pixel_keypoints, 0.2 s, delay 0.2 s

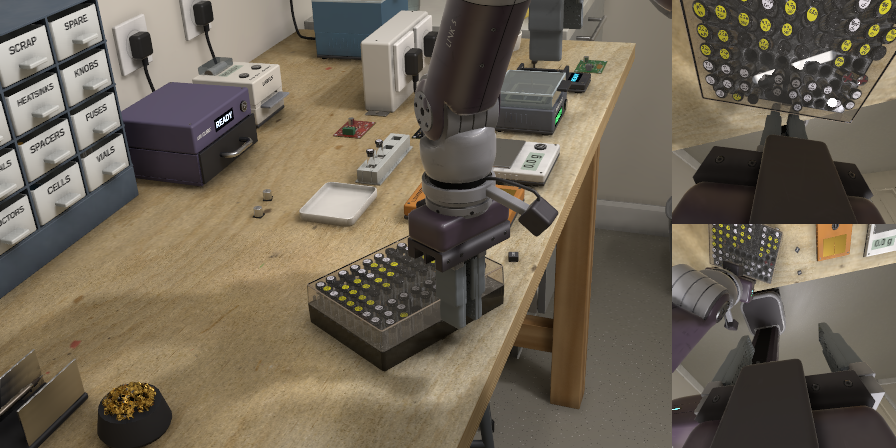R 213 -186 845, 8 88 47, 40 -46 79, 94. L 129 87 908, 8 88 46, 78 -34 52, 12. Camera 554, -8 -88 -47

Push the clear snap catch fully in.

R723087500706238500730187500 L621473501630621498616633504
